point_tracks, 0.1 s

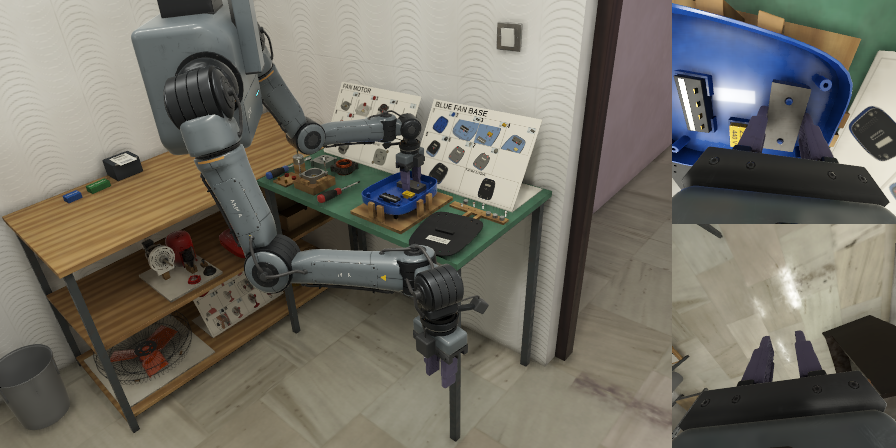R 202 288 1069, 11 85 51, 57 36 -74, 32. L 257 -137 1888, 11 85 51, 72 -42 55, 44. Base. Camera 933, -11 -86 -51
0: (438.6, 325.0, 1.008)
1: (430.1, 364.8, 1.088)
2: (449.3, 380.0, 1.049)
10: (408.9, 150.4, 1.828)
11: (416.4, 179.3, 1.906)
12: (404.3, 186.4, 1.871)
base: (0.000, 0.000, 0.000)

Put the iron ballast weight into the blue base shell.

0: (438.5, 325.0, 1.008)
1: (430.1, 364.8, 1.088)
2: (449.2, 379.9, 1.050)
10: (408.7, 150.4, 1.828)
11: (417.4, 178.6, 1.909)
12: (403.0, 187.1, 1.867)
